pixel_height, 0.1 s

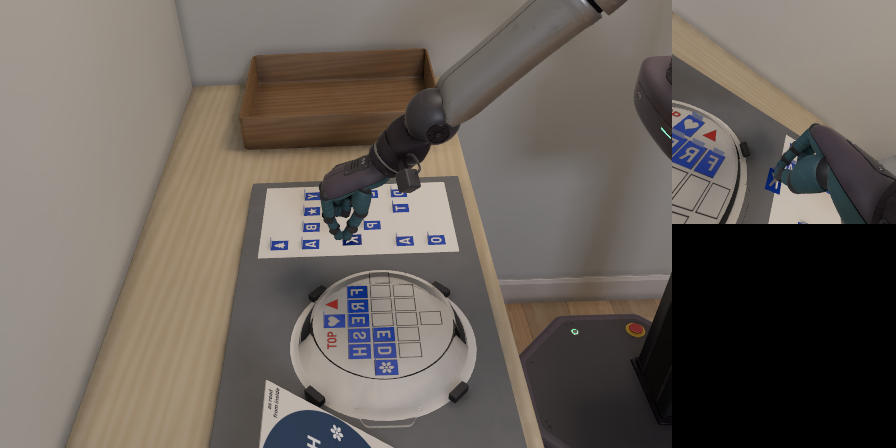R -18 651 775, -7 100 1, -99 -7 11, 0, tips 15 42 124, 16 54 126, 7 44 67, -10 40 59, -21 40 54. Base. Camera 750, -3 63 77, 100 4 0

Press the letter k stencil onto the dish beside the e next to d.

R353252108500500500500t501507498i501492497m500500498r500501499l500501499 B500500500
